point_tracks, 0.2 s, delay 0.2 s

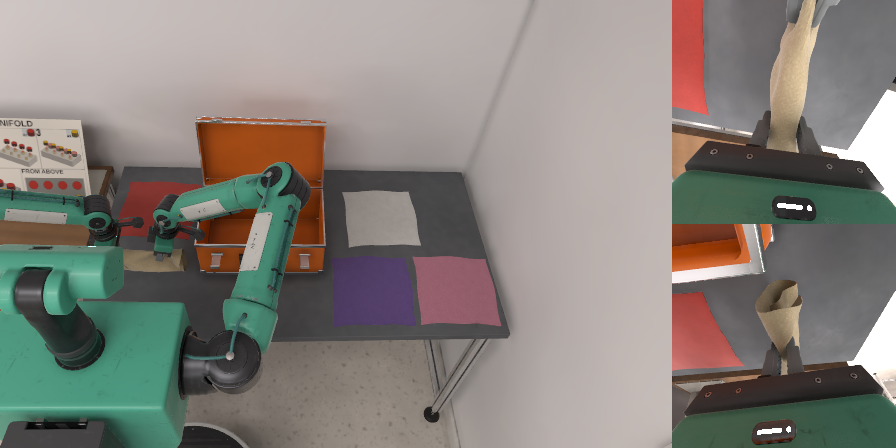R -520 92 1466, -39 61 69, 13 78 -61, 9. L -642 103 1452, -8 65 76, 11 76 -64, 35. Base. Camera 1329, 8 -64 -77
0: (165.1, 229.9, 1.382)
1: (159.5, 250.2, 1.474)
2: (158.7, 258.2, 1.457)
10: (104.4, 232.4, 1.361)
11: (114.2, 265.9, 1.435)
12: (117.4, 250.8, 1.470)
base: (0.000, 0.000, 0.000)

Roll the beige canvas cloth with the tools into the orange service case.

0: (163.6, 224.1, 1.367)
1: (158.0, 245.7, 1.458)
2: (157.2, 252.5, 1.443)
10: (101.9, 225.5, 1.345)
11: (112.5, 258.3, 1.422)
12: (115.0, 245.8, 1.451)
